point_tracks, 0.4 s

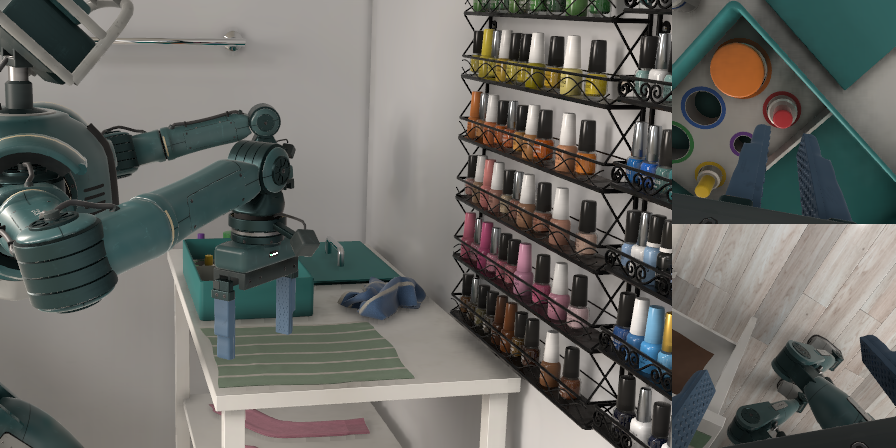R -98 137 1314, -3 98 21, -53 16 -83, 110. L -136 -4 2176, 3 97 25, 73 15 -67, 22. Base. Camera 1273, 2 -98 -20
0: (256.4, 239.2, 1.289)
1: (285.3, 322.0, 1.368)
2: (222.6, 348.4, 1.259)
10: (265.0, 162.9, 2.146)
11: (275.0, 222.4, 2.162)
12: (260.9, 219.3, 2.191)
base: (0.000, 0.000, 0.000)

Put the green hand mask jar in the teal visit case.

0: (256.4, 239.1, 1.289)
1: (285.3, 321.9, 1.368)
2: (222.7, 348.2, 1.260)
10: (265.0, 163.1, 2.146)
11: (275.0, 222.6, 2.163)
12: (260.9, 219.5, 2.191)
base: (0.000, 0.028, 0.000)
